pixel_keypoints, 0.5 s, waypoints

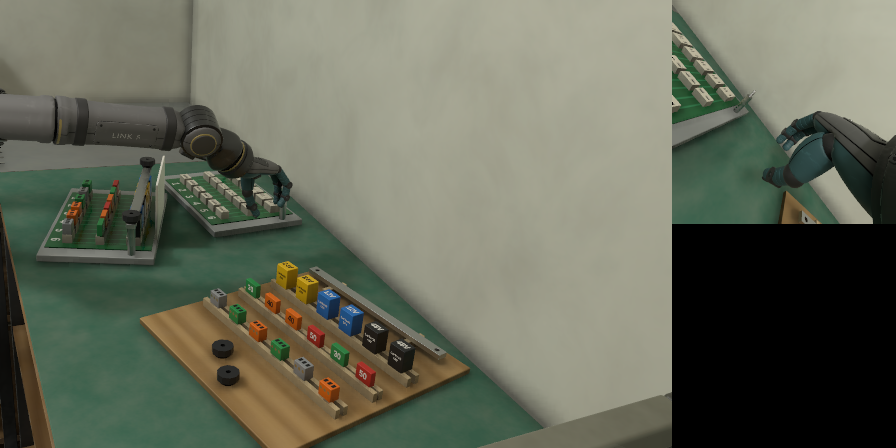R -121 -33 1288, 9 84 54, 76 -41 50, 36, tips 12 15 105, 20 64 105, 5 63 105. Base. Camera 590, 11 -91 -39

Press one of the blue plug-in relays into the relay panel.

R421380499420479501442463499t500501500i500500500m500500500 B501412500
